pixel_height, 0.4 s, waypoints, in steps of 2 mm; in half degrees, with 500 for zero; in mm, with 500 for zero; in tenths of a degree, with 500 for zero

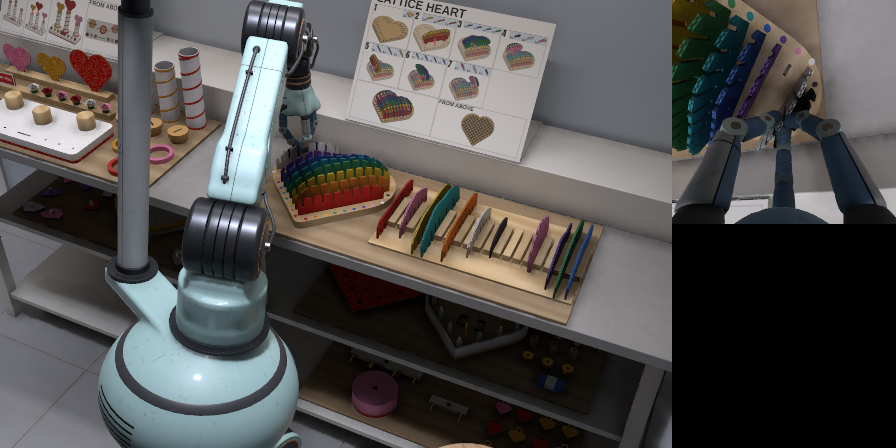R -74 1042 1639, 4 100 -6, -34 7 94, 1, tips 0 -11 147, 6 4 145, -7 3 146. Base. Camera 1906, 0 61 79, 100 0 0

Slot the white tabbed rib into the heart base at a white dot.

R301146429500500500499t500514492i495491495m505490495 B500500500
